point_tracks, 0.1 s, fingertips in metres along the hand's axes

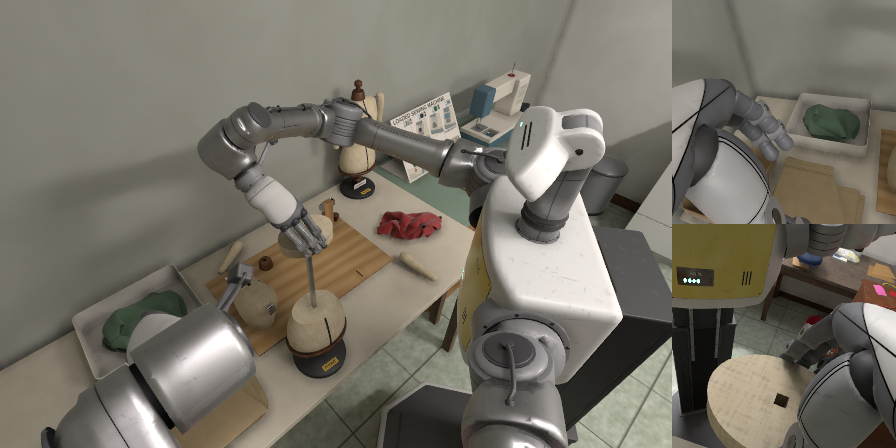R -64 18 789, 31 56 77, 61 50 -61, 83, tips 11 2 134, 24 101 136, 7 101 135, -11 97 132. L -190 161 525, 12 38 92, 97 13 -19, 61, tips 12 -13 134, 25 -89 135, 7 -89 136, -11 -44 71. Base. Camera 1063, -3 -73 -69
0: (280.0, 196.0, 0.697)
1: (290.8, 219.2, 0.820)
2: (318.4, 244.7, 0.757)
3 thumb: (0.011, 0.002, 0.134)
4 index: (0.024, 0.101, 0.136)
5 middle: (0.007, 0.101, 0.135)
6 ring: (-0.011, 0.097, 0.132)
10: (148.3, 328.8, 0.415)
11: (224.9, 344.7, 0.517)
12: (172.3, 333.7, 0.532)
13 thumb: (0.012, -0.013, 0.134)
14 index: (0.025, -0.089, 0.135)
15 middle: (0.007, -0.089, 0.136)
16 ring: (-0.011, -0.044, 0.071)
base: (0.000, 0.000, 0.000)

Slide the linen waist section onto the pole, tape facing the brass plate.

0: (280.4, 197.1, 0.699)
1: (292.8, 221.9, 0.818)
2: (316.3, 243.7, 0.765)
3 thumb: (0.012, 0.032, 0.132)
4 index: (0.024, 0.089, 0.138)
5 middle: (0.007, 0.091, 0.134)
6 ring: (-0.011, 0.087, 0.131)
10: (148.2, 328.8, 0.414)
11: (224.9, 344.7, 0.517)
12: (172.1, 333.7, 0.532)
13 thumb: (0.013, -0.012, 0.133)
15 middle: (0.006, -0.090, 0.135)
16 ring: (-0.011, -0.044, 0.072)
